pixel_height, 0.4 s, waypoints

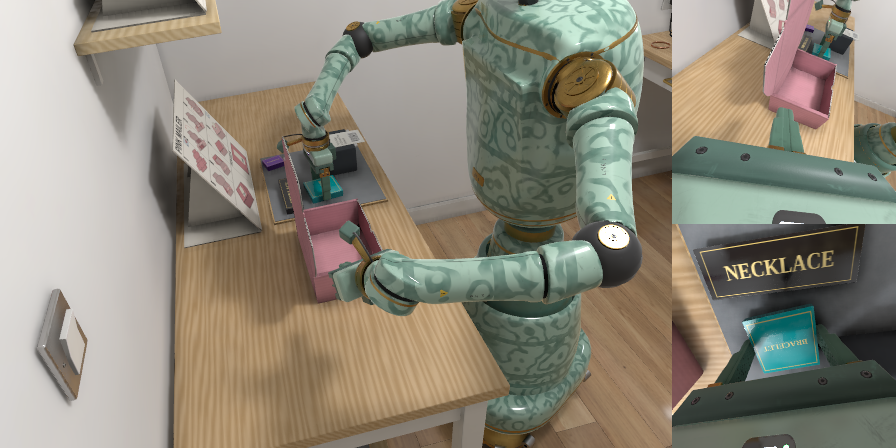R -111 791 1221, -1 100 -2, -33 1 94, 84. L -39 650 729, -37 52 77, 90 -1 44, 0. Base. Camera 819, -5 60 80, 100 9 0

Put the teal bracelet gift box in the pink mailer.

R319176058501500500494 L346268170 B500500500
